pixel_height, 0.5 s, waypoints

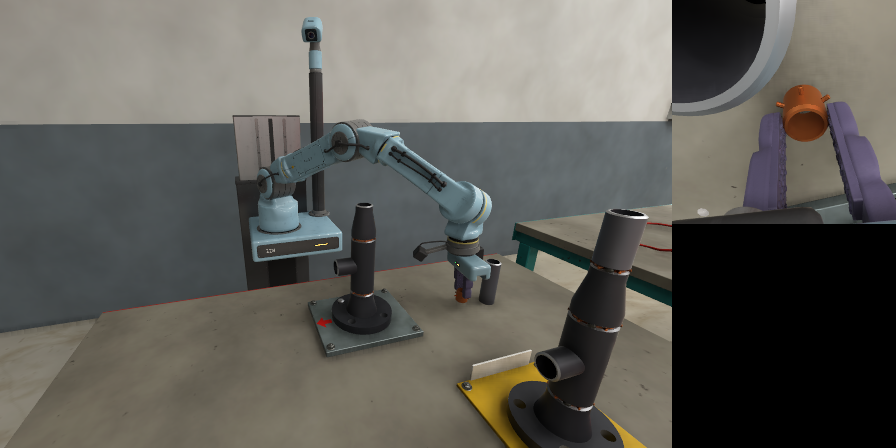R 284 358 613, 7 100 0, 12 -1 -99, 25. Base. Camera 406, 0 32 95, 100 0 0

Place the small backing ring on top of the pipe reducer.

R433229191500563500475 B500500500
